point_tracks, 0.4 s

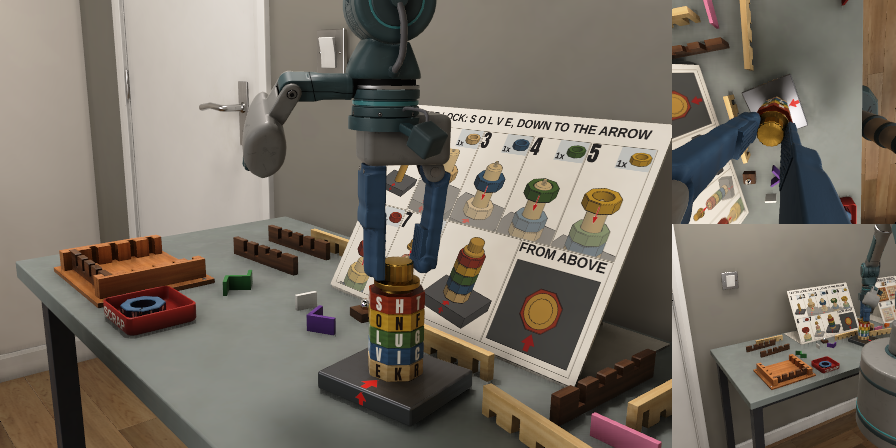R 46 40 688, -1 97 22, -98 4 -18, 31. Base. Camera 340, 0 -97 -24
0: (383.6, 142.4, 0.661)
1: (405.7, 262.3, 0.693)
2: (355.8, 264.7, 0.683)
base: (0.000, 0.000, 0.000)

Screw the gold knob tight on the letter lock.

0: (386.1, 141.3, 0.673)
1: (392.3, 261.9, 0.695)
2: (376.3, 258.3, 0.707)
